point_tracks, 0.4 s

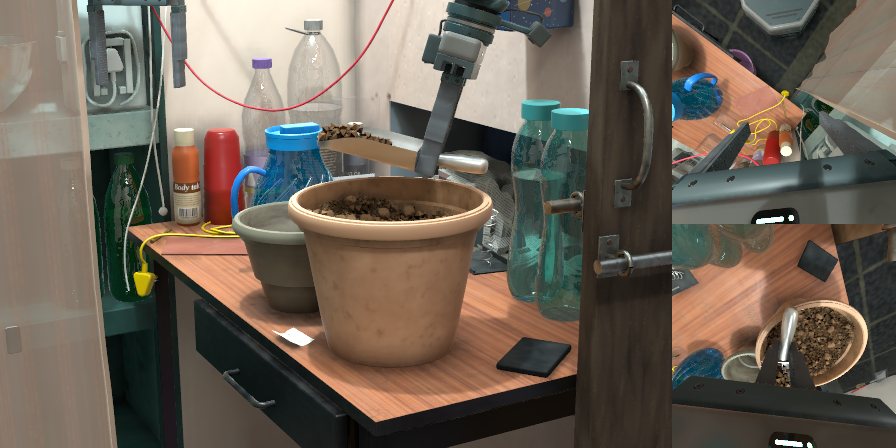R 116 -75 1411, -28 94 17, -19 12 -97, 17. L -318 -236 1807, 1 97 26, -95 -7 30, 128. Camera 514, -1 -97 -26
0: (454.9, 72.1, 1.390)
1: (428.1, 162.5, 1.429)
2: (425.0, 164.7, 1.393)
10: (135.0, 2.5, 1.776)
11: (98.8, 76.2, 1.830)
12: (180.7, 79.0, 1.785)

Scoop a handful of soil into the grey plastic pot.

0: (416.1, 69.6, 1.429)
1: (391.3, 157.7, 1.464)
2: (387.7, 158.9, 1.445)
10: (135.0, 2.5, 1.777)
11: (98.8, 76.3, 1.830)
12: (180.8, 79.0, 1.786)
